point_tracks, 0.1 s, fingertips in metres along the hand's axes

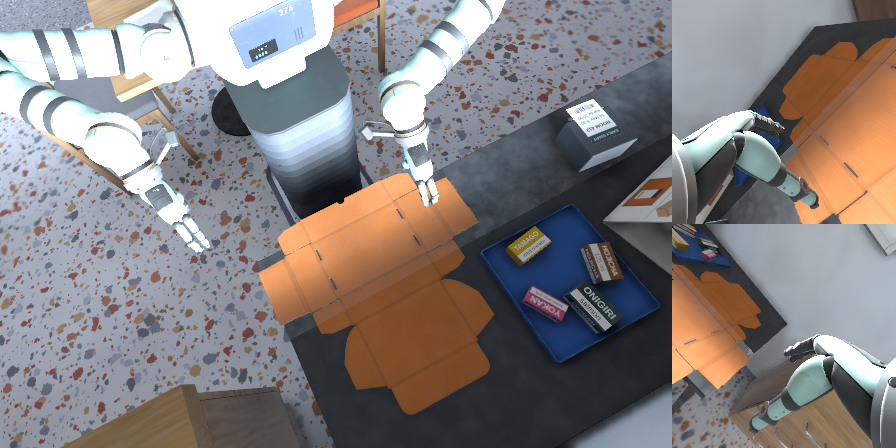R -275 3 730, 17 44 88, 51 73 -46, 81, tips 13 -10 103, 18 89 104, 3 90 105. L 172 -87 811, 12 32 94, -45 -82 34, 81, tips 13 10 103, 18 -89 104, 3 -90 105. Base. Camera 1682, -12 -38 -92
0: (157.4, 193.6, 0.624)
1: (184.9, 206.5, 0.753)
2: (202.6, 244.2, 0.707)
3 thumb: (0.013, -0.010, 0.103)
4 index: (0.018, 0.089, 0.104)
5 middle: (0.003, 0.090, 0.105)
10: (419.6, 155.4, 0.698)
11: (402.7, 164.9, 0.828)
12: (427.3, 201.4, 0.794)
13 thumb: (0.013, 0.010, 0.103)
14 index: (0.018, -0.089, 0.104)
15 middle: (0.003, -0.090, 0.105)
base: (0.000, 0.000, 0.000)

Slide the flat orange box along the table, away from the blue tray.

0: (158.4, 191.7, 0.623)
1: (185.5, 205.1, 0.752)
2: (203.3, 242.8, 0.706)
10: (420.7, 154.2, 0.699)
11: (403.4, 164.1, 0.829)
12: (428.0, 200.6, 0.794)
base: (0.007, -0.017, 0.000)
